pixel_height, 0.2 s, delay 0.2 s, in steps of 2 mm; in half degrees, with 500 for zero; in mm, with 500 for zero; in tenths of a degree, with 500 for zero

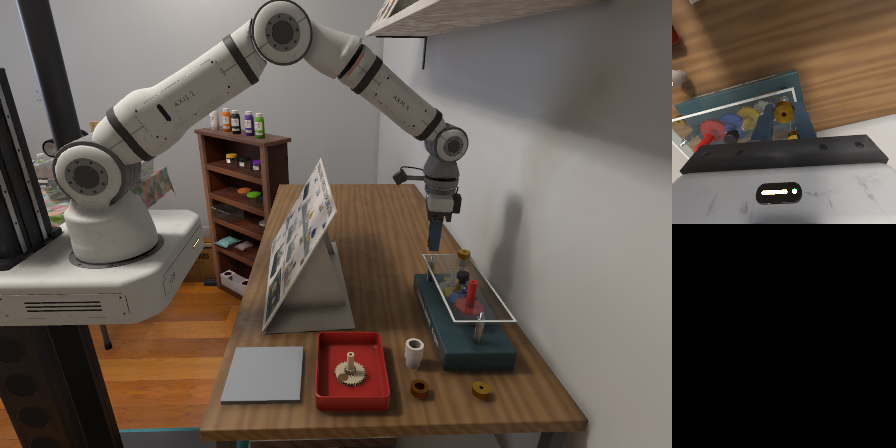R 221 379 795, -1 100 1, 16 -1 99, 26. Base. Camera 1324, 0 39 92, 100 -1 0

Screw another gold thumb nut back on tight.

R433245468500494500474 B500500500
